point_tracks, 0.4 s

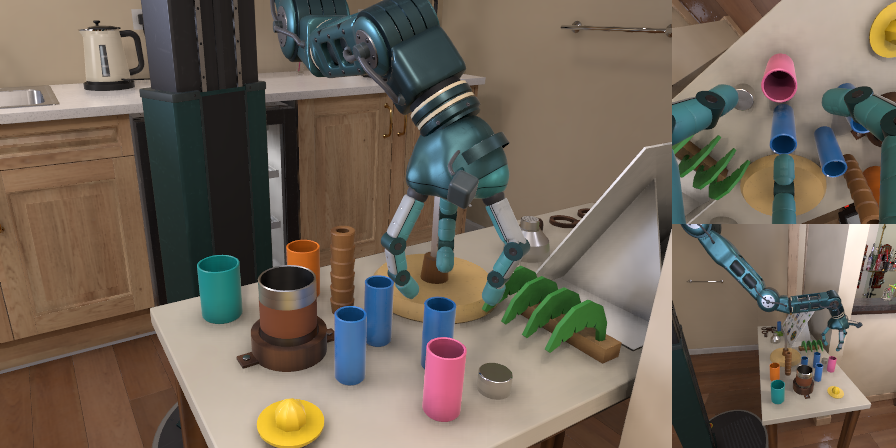R 113 53 561, 0 93 36, -78 -22 58, 70, tips 0 -47 153, 36 21 153, -36 21 153. Base. Camera 1202, 0 -93 -37
0: (455.4, 159.9, 0.519)
1: (487.8, 287.8, 0.535)
2: (408.0, 263.3, 0.587)
3: (0.000, -0.047, 0.153)
4: (0.036, 0.021, 0.153)
5: (-0.036, 0.021, 0.153)
base: (0.000, 0.000, 0.000)

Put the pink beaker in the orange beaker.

0: (462.8, 202.8, 0.533)
1: (486.1, 327.6, 0.548)
2: (422.3, 296.7, 0.606)
3: (0.000, -0.039, 0.152)
4: (0.034, 0.020, 0.153)
5: (-0.034, 0.020, 0.153)
base: (0.000, 0.000, -0.001)
